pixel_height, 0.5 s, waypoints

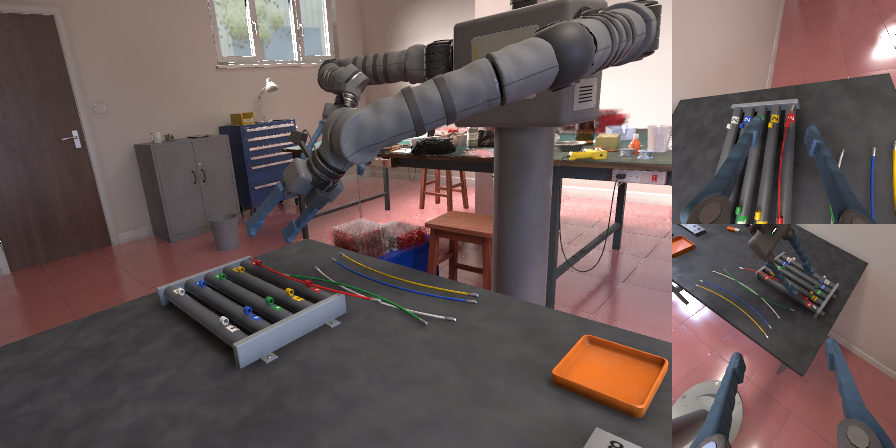R -22 148 1011, -25 73 -64, -96 -25 10, 124. L -143 227 770, -66 68 32, 70 41 58, 67. Camera 339, -3 28 96, 100 9 0

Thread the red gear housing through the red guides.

R332163191500500500500 L290205155501501499507
